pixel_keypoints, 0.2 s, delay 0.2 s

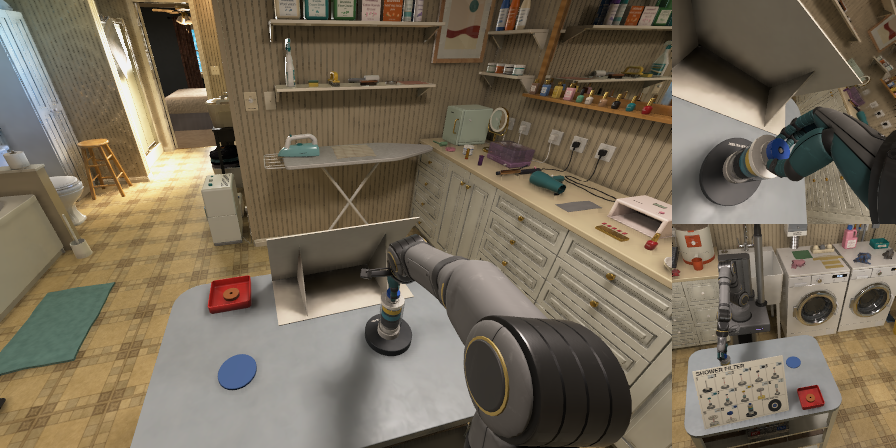R 139 166 729, -1 87 50, 19 -49 85, 24, tips 11 21 104, 18 57 106, 3 57 104. Base. Camera 1538, 0 -86 -51

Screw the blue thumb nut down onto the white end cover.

R561540499550602521562597481t505518495i499485495m501494498 B500500500
